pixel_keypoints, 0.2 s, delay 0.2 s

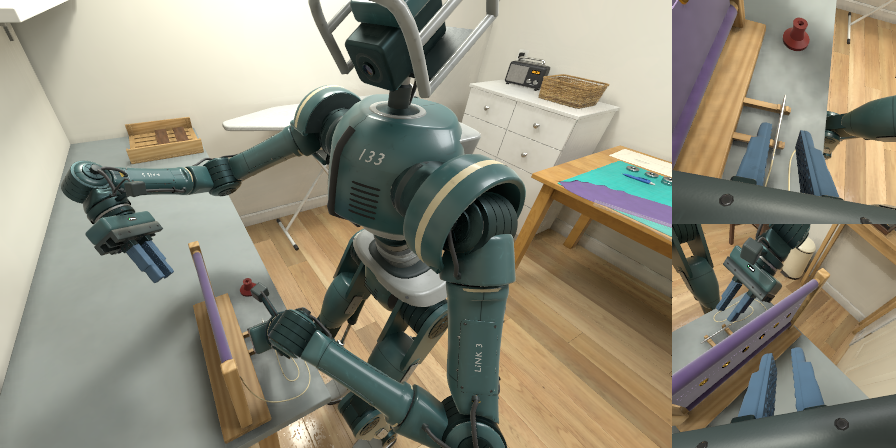R -321 89 578, 62 79 4, -13 15 -98, 17. L -143 229 699, -35 25 90, 87 -26 41, 26. Base. Camera 685, 3 -80 -60

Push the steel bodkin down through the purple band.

R290559462344623501337635502 L445658510445647508425659509 B500500500
